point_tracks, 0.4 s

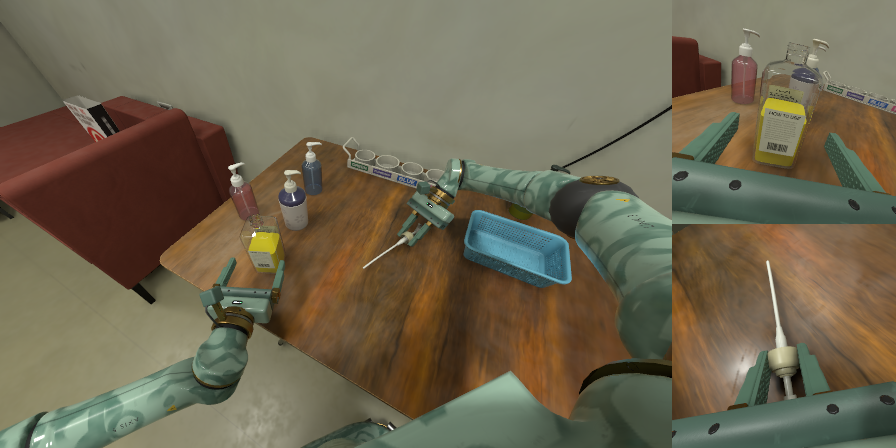R 199 38 683, -55 78 29, -58 -61 55, 31. L -176 93 543, 5 -65 76, 100 5 -2, 100. Base. Head -20 48. Camera 555, 0 -67 -74
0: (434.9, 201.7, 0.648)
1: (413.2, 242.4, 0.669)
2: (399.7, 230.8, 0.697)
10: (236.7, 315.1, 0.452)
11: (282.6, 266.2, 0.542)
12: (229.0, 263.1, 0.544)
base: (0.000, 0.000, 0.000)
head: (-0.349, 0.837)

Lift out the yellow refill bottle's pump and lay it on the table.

0: (434.2, 203.6, 0.652)
1: (411.8, 243.1, 0.675)
2: (400.2, 233.1, 0.699)
10: (236.6, 315.2, 0.452)
11: (282.5, 266.2, 0.542)
12: (229.0, 263.2, 0.544)
head: (-0.347, 0.837)
